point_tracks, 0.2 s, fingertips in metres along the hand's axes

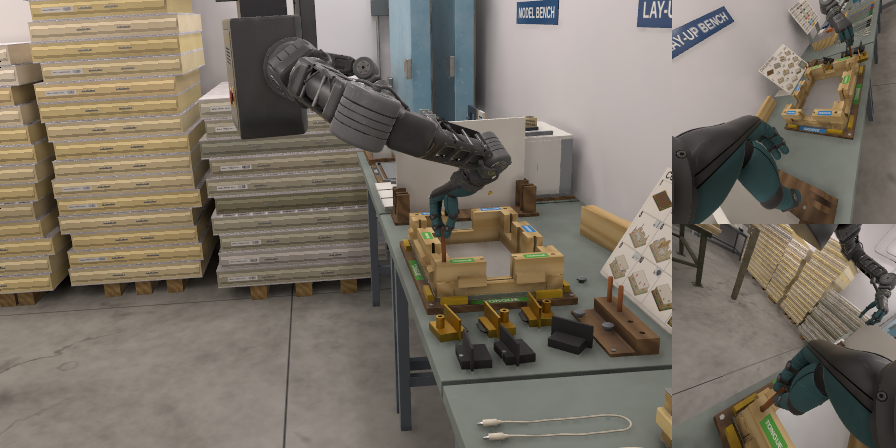R 244 18 1503, 1 94 33, -54 -27 80, 0, tips 15 39 124, 24 55 126, 6 53 125, -10 42 58. L 178 -281 2084, 6 95 30, -79 -14 60, 53, tips 15 -13 124, 23 -80 125, 6 -81 126, -10 -40 66. Base. Camera 657, -6 -95 -30
0: (445.5, 179.4, 1.463)
1: (446.3, 232.2, 1.495)
2: (440.2, 229.6, 1.511)
3 thumb: (0.015, 0.039, 0.124)
4 index: (0.024, 0.055, 0.126)
5 middle: (0.006, 0.053, 0.125)
6 ring: (-0.010, 0.042, 0.058)
10: (390.8, 94.2, 2.048)
11: (382.3, 132.3, 2.106)
12: (401.8, 133.8, 2.062)
13 thumb: (0.015, -0.013, 0.124)
14 index: (0.023, -0.080, 0.125)
15 middle: (0.006, -0.081, 0.126)
16 ring: (-0.010, -0.040, 0.066)
base: (0.000, 0.000, 0.000)

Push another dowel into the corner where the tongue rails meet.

0: (446.0, 183.9, 1.466)
1: (446.8, 236.4, 1.497)
2: (440.7, 233.8, 1.514)
3 thumb: (0.017, 0.046, 0.122)
4 index: (0.022, 0.048, 0.124)
5 middle: (0.006, 0.051, 0.124)
10: (390.8, 94.1, 2.048)
11: (382.3, 132.3, 2.106)
12: (401.8, 133.7, 2.062)
13 thumb: (0.015, -0.012, 0.124)
15 middle: (0.006, -0.080, 0.126)
